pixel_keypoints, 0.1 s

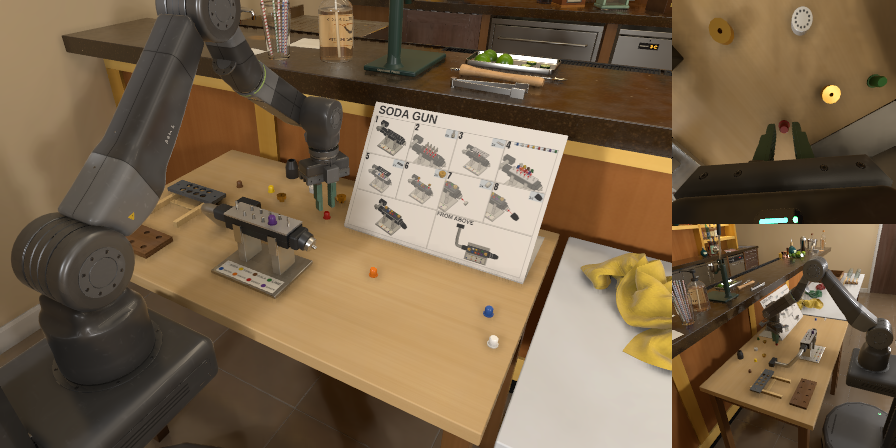R -26 -50 1194, 1 84 54, 88 -27 40, 22. Base. Camera 1416, -2 -84 -54

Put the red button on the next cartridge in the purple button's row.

R487406503 B500500500
